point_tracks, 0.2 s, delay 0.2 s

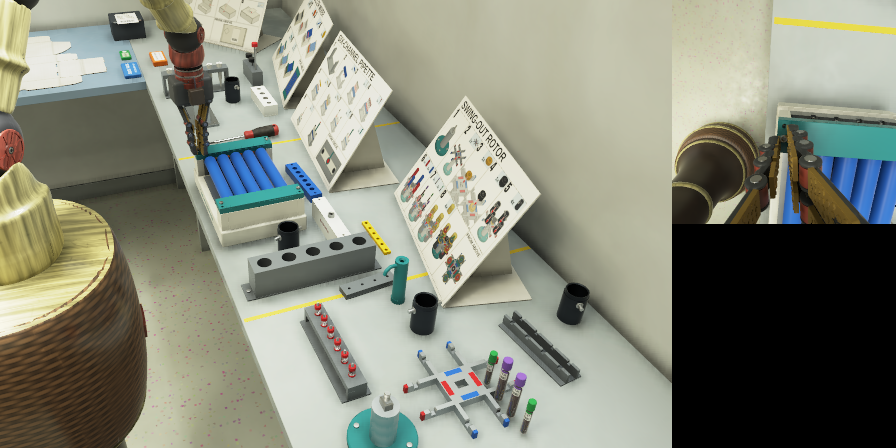R -335 -190 1546, -2 81 59, 87 -27 41, 8. Base. Camera 886, 3 -81 -59
0: (191.4, 99.1, 1.475)
1: (191.3, 146.0, 1.540)
2: (202.3, 143.5, 1.551)
base: (0.000, 0.000, 0.000)

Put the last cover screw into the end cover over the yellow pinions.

0: (190.5, 98.7, 1.475)
1: (189.2, 144.8, 1.543)
2: (202.9, 143.9, 1.548)
